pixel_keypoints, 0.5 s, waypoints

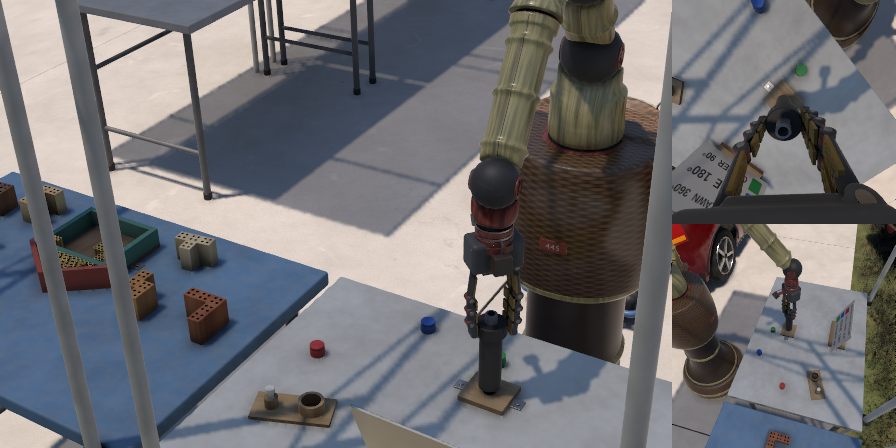R 270 171 1827, 5 85 52, 97 -17 18, 54. Camera 2070, -5 -85 -52

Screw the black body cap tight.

R655560501640632517667658484
